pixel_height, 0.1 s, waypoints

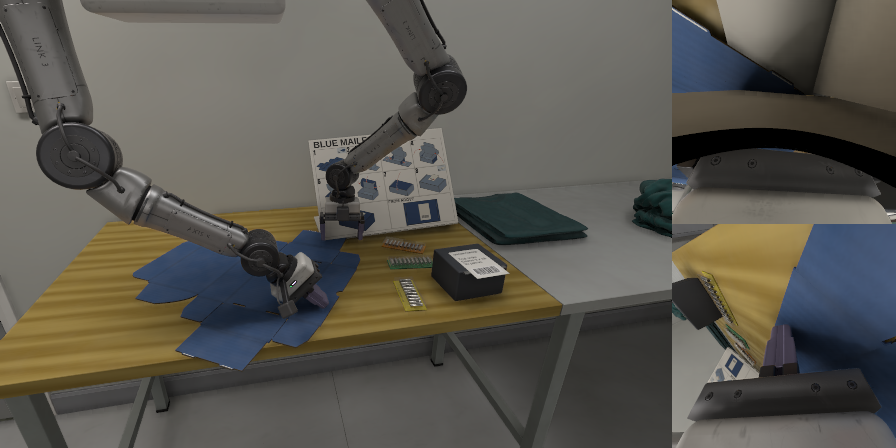R -35 464 668, 67 73 15, -71 68 -15, 0. L 13 450 963, -2 100 -3, 100 2 5, 94. Base. Camera 480, 0 40 92, 100 1 0

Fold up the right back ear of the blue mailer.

R320301005499501502501 L337230028504508498501 B500500500
